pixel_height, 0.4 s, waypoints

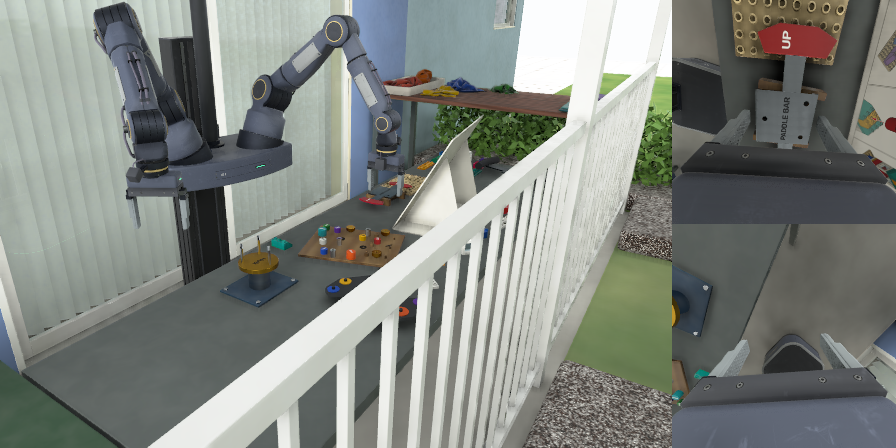R -403 466 1106, 0 100 0, -100 0 2, 103. L 162 562 1621, 0 100 0, 83 0 -56, 96. Base. Camera 597, 0 39 92, 100 0 0

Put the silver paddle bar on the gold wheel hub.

L384188034500500500460
